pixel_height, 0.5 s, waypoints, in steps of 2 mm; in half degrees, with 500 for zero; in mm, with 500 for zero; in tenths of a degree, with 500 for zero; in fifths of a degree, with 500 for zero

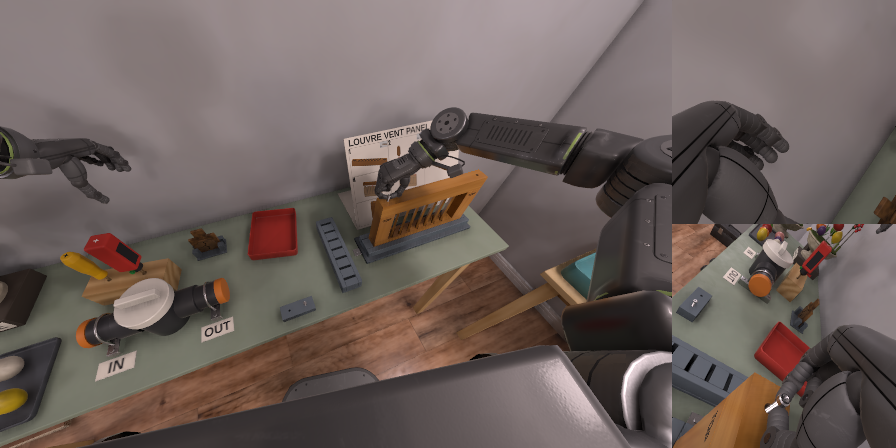R 128 411 403, -11 99 -5, -98 -11 -16, 0, tips 14 29 91, 16 44 92, 5 37 59, -8 34 53, -18 33 48. L -415 281 318, 0 99 14, 0 14 -99, 63, tips 13 -2 104, 18 -77 105, 4 -77 105, -11 -77 102, -23 -76 91. Base. Head -10 52. Camera 1432, 0 79 61, 100 0 0

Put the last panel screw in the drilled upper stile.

R385197510500500500510t500495500i499511500m500500503r500500502l500500501 L112181576t501501500i500500500m500500500r500500500l500498499
